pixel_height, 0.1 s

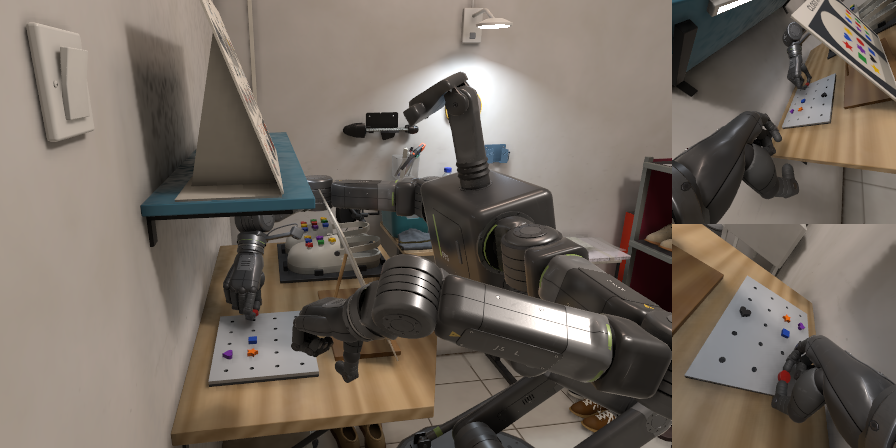R -186 496 935, 0 100 -2, -11 -2 -99, 7, tips 18 30 106, 18 61 108, 7 44 67, -9 41 60, -21 41 54. L -19 385 592, -19 96 19, 66 27 -70, 23, tips 16 -20 106, 16 -73 107, 6 -44 74, -10 -40 66, -21 -39 59. Base. Camera 514, 0 29 96, 100 1 0

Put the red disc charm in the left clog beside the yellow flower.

R255302040493500499497t500500499i501496498m500500500r500500500l500500500 L325360129500500500501t501501500i500500500m500500500r500500500l500500500 B500500500
